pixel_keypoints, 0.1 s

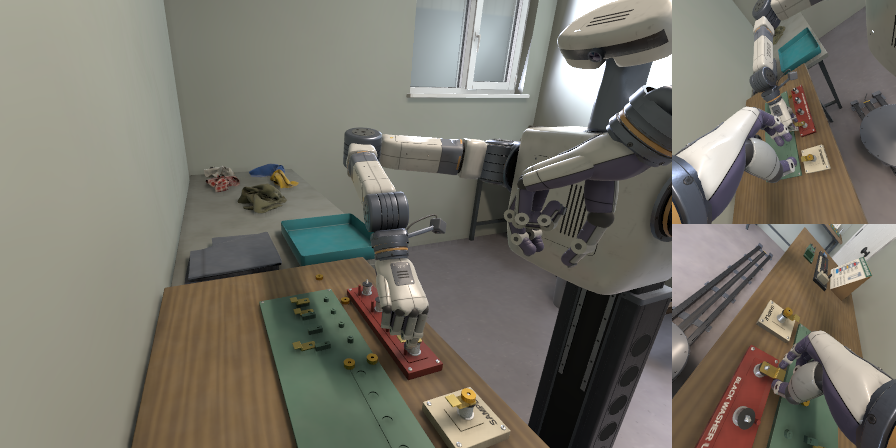R 120 197 609, -5 92 39, 25 39 -89, 10, tips 15 29 124, 15 64 126, 6 44 68, -10 41 60, -21 40 55. L 250 28 400, -1 94 34, 54 29 -79, 25, tips 15 -27 124, 24 -67 125, 6 -67 125, -10 -40 66, -21 -39 59. Base. Camera 457, 0 -94 -35

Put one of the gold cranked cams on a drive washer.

R576578500562654504571674496t500497500i499505500m500499504r500499504l500499503 L738378500736547496692524505t500500500i500499500m500499500r500500499l500500500 B500500500
